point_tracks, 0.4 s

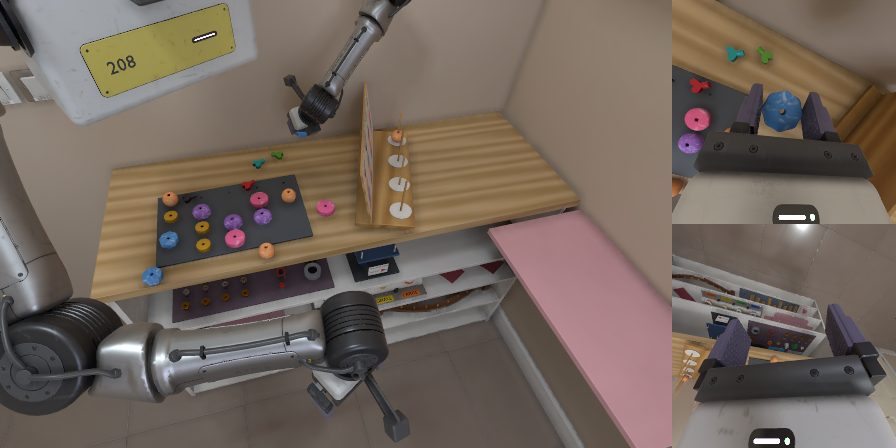R 18 239 582, -1 65 76, -73 52 -45, 94. L -101 -288 1100, -34 4 94, 87 -37 33, 49. Base. Camera 1679, 1 -65 -76
0: (350.1, 348.2, 0.491)
1: (372.2, 354.4, 0.608)
2: (318.9, 407.0, 0.556)
10: (311.7, 110.1, 0.987)
11: (310.6, 120.0, 1.111)
12: (289.2, 126.7, 1.089)
base: (0.000, 0.000, 0.000)

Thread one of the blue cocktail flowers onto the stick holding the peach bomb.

0: (350.1, 348.4, 0.491)
1: (372.2, 354.5, 0.608)
2: (318.9, 407.2, 0.556)
10: (353.7, 83.5, 0.987)
11: (344.8, 96.7, 1.109)
12: (326.3, 103.6, 1.085)
